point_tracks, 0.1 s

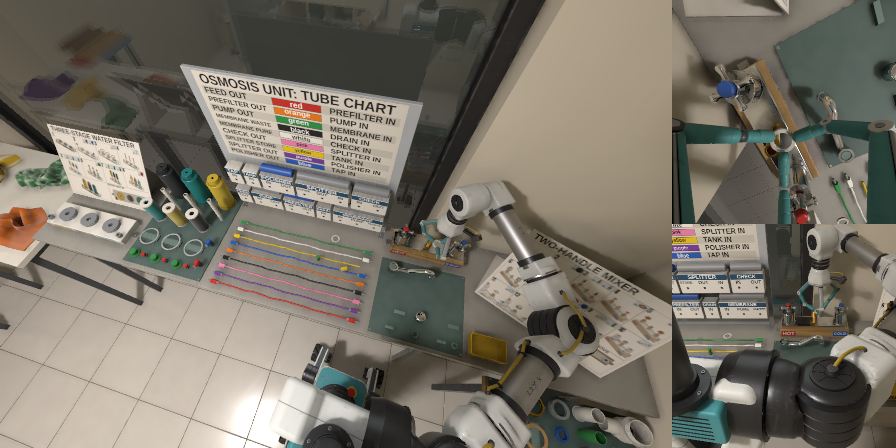R 358 84 979, 0 51 86, -95 28 -16, 26, tips 0 -19 166, 16 10 167, -17 10 167. Base. Camera 975, -1 -51 -86
0: (445.7, 229.8, 0.876)
1: (439.8, 244.3, 0.983)
2: (428.6, 248.0, 0.975)
3: (0.000, -0.019, 0.166)
4: (0.016, 0.010, 0.167)
5: (-0.017, 0.010, 0.167)
base: (0.000, 0.000, 0.000)

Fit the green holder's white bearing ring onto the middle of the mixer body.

0: (441.3, 223.2, 0.892)
1: (434.2, 238.5, 0.997)
2: (426.8, 241.0, 0.993)
3: (0.000, -0.008, 0.160)
4: (0.005, 0.002, 0.161)
5: (-0.006, 0.001, 0.160)
